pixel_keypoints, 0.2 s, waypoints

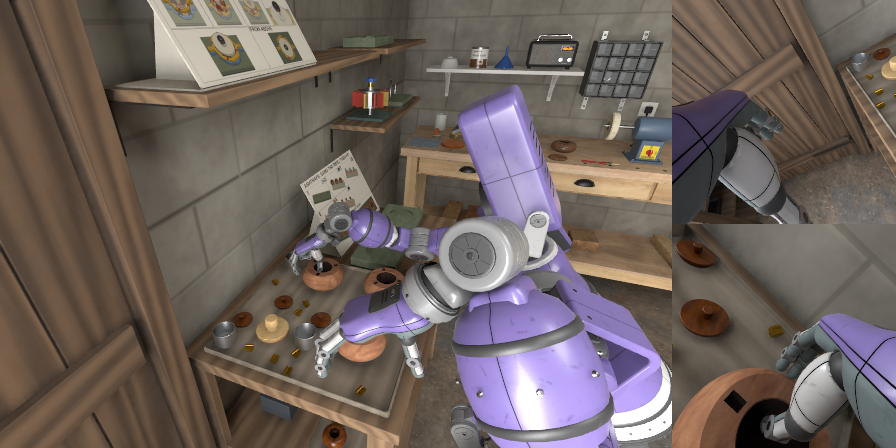R -90 151 1178, 2 87 49, -99 -4 12, 50, tips 15 15 124, 24 80 126, 7 80 125, -10 40 66. L 47 180 477, 2 87 49, 98 9 -20, 96, tips 15 12 123, 21 -106 124, 4 -106 125, -13 -107 122. Base. Camera 1592, -2 -87 -49

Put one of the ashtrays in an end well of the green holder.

R469522501481569501463568500t500502500i500498500m500499500r500500500 L538596500 B500500500
